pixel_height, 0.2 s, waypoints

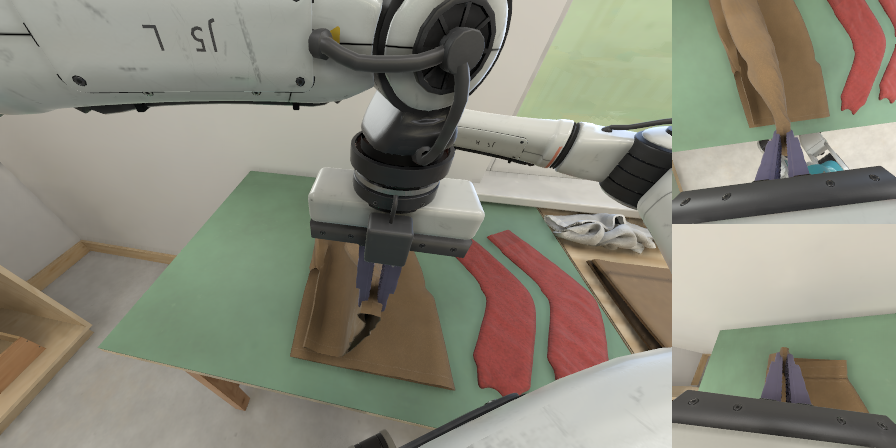R 65 353 585, -33 75 57, 85 50 -16, 7. L 46 274 160, 1 100 0, 98 0 -18, 10. Base. Head -20 43. Camera 476, 0 68 73, 100 0 0

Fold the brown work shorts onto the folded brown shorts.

R355172123500499500501 L369296202500499501496 B500500491
